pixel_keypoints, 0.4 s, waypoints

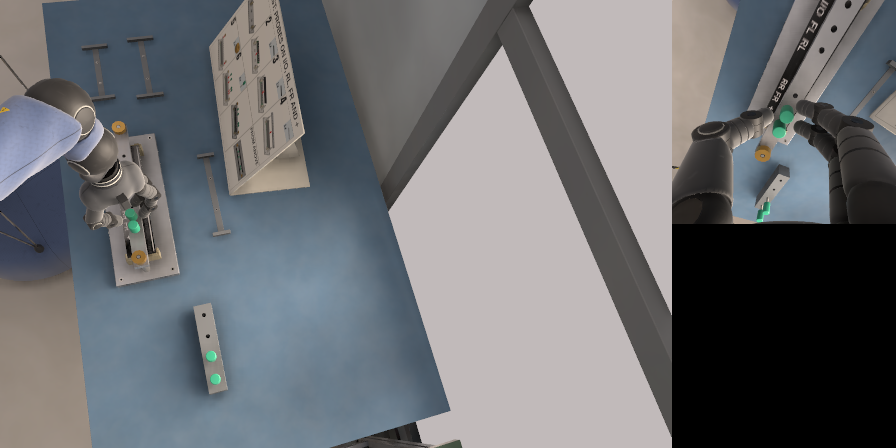R -417 -23 1046, -16 34 93, 76 -55 34, 28, tips 0 -26 176, 15 25 178, -15 25 178. Base. Camera 2002, 16 -34 -93

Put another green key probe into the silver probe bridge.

R277449463282499467307476468t500501500i500500500m500500500 B500500500
